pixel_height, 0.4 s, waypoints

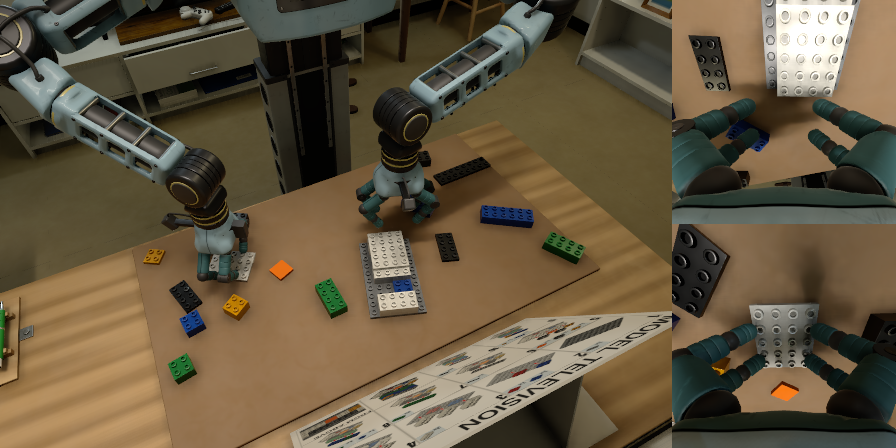R -229 666 488, 0 100 1, 14 -1 99, 48, tips 19 -32 116, 19 32 116, -19 30 115, -19 -28 115. L 81 621 553, 1 100 -1, -100 1 -9, 52, tips 19 34 117, 19 -34 117, -19 -35 118, -19 35 117. Base. Camera 682, -4 75 66, 100 5 0

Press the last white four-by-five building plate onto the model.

R230264013499499500477t500509497i500484495m500486493r500513493 L400199059500500500484t500492494i500508494m500509493r500491494
